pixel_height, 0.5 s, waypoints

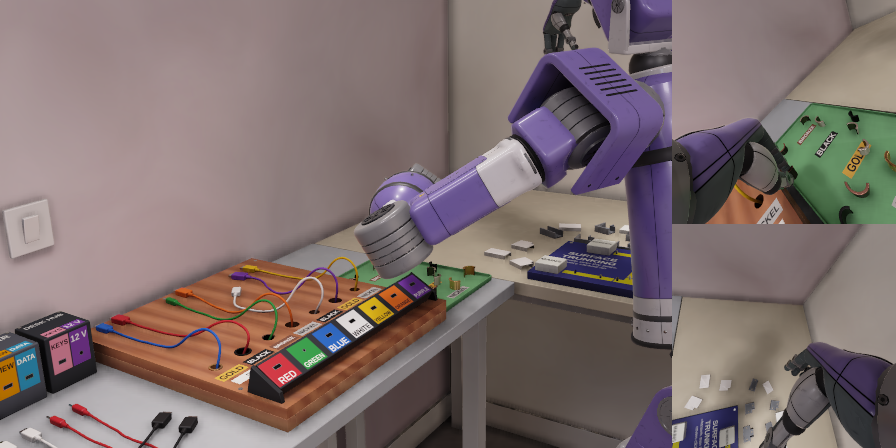R 520 208 1940, 9 88 -47, -22 47 85, 96, tips 15 -12 123, 21 106 124, 4 106 125, -13 107 122. L 86 562 1558, -5 99 9, 52 10 -85, 0, tips 15 -40 124, 17 -53 126, 7 -44 68, -10 -41 61. Base. Camera 645, -1 29 96, 100 5 0

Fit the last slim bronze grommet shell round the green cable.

R561056437t500500500 L356249142494500497500t500494499i501505497m500500501r500500500 B500500500
